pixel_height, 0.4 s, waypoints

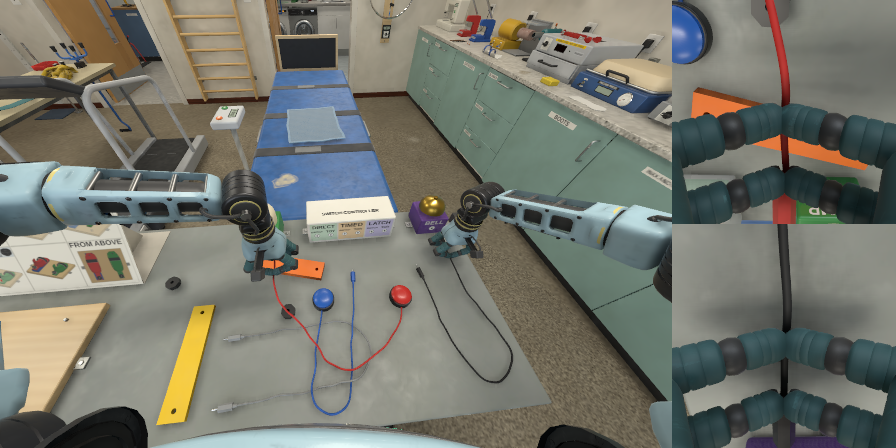R 332 568 379, -1 100 0, -100 -1 -10, 0, tips 19 -5 109, 19 7 109, -19 7 107, -19 -7 107. L -141 460 265, 2 100 0, -100 2 -9, 0, tips 19 4 110, 19 -6 110, -19 -6 107, -19 7 107. Base. Camera 588, 0 75 66, 100 0 0

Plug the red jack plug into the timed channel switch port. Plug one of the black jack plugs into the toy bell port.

R445252019t500509493i500488491m500492494r500508494 L267268127500499502500t500489490i500517485m500511490r500489490 B500500500
